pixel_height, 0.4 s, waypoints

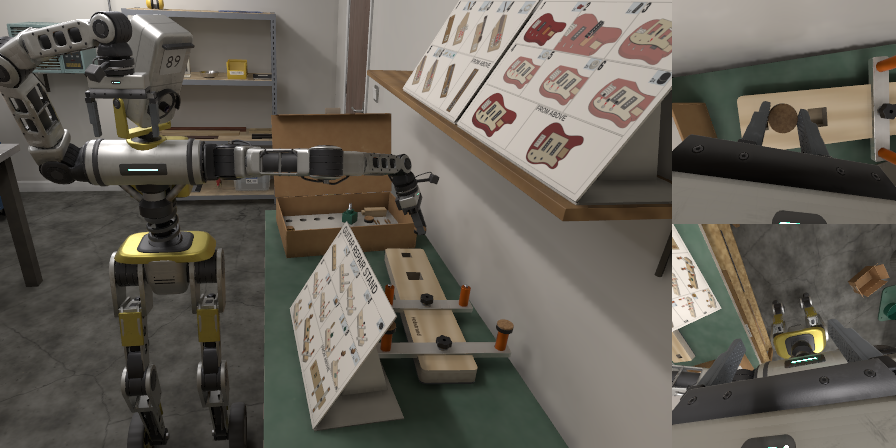R -448 271 1030, 0 100 0, -99 0 -13, 110. L 286 619 1323, 41 91 -11, -25 0 -97, 37. Base. Camera 783, 2 42 91, 100 -4 0

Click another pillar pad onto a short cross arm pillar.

R126130512 L420226165500500500464 B604500500
